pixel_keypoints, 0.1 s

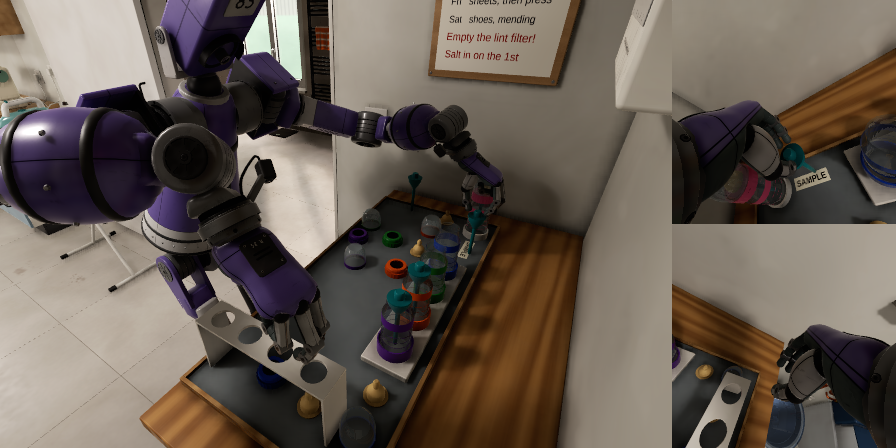R -51 131 420, 2 85 53, 74 35 -58, 28, tips 15 26 124, 24 68 125, 6 68 125, -10 40 66. L 354 -39 888, 3 85 53, -90 -21 38, 28, tips 15 -25 124, 24 -68 125, 6 -68 125, -10 -40 66. Base. Camera 1477, -2 -85 -53

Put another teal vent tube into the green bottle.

R445543500444650497468679503t500499500i500499500m500500500r500500500 L649411505632476503649481506t500497500i500503500m500504500r500500499 B500500500
